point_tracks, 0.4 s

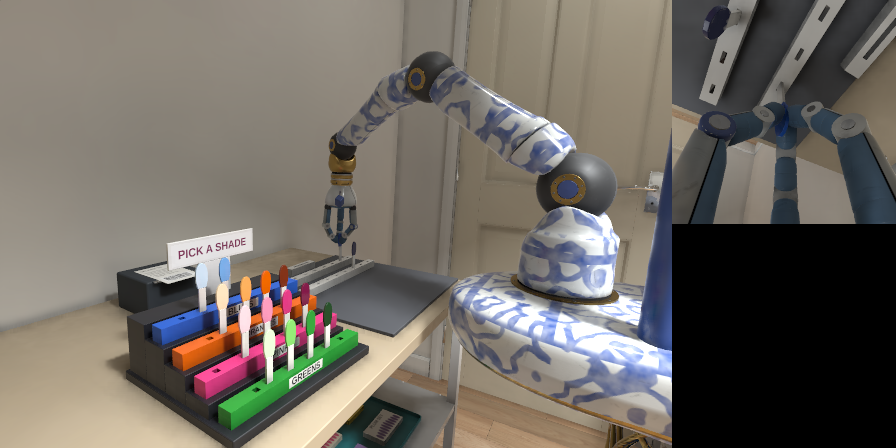R 10 40 1110, -3 98 18, -84 -13 53, 0, tips 0 -8 146, 5 6 144, -7 6 144. Base. Camera 325, 3 -98 -18
0: (340.1, 194.1, 1.089)
1: (341.6, 238.1, 1.105)
2: (335.4, 237.1, 1.116)
3: (0.000, -0.008, 0.146)
4: (0.005, 0.006, 0.144)
5: (-0.007, 0.006, 0.144)
base: (0.000, 0.000, 0.000)

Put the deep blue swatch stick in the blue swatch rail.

0: (338.0, 175.3, 1.053)
1: (340.9, 221.2, 1.067)
2: (331.9, 219.9, 1.082)
3: (0.000, 0.010, 0.134)
4: (-0.012, -0.008, 0.131)
5: (0.010, -0.006, 0.131)
